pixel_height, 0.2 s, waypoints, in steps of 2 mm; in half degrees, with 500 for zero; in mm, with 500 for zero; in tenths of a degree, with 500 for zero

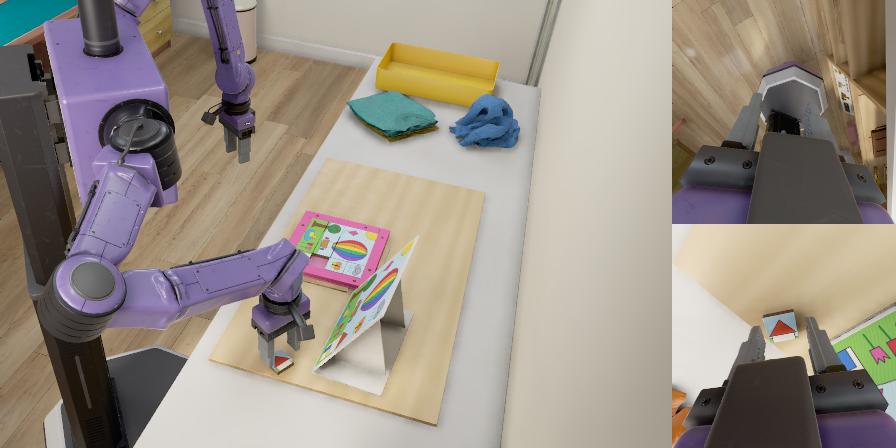R -37 938 809, 0 100 0, 75 0 66, 51. L -188 913 1433, 0 100 0, 62 0 -78, 51. Base. Camera 1781, 4 62 78, 100 -7 0

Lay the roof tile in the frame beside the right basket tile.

R279352419499498500500 L237151434
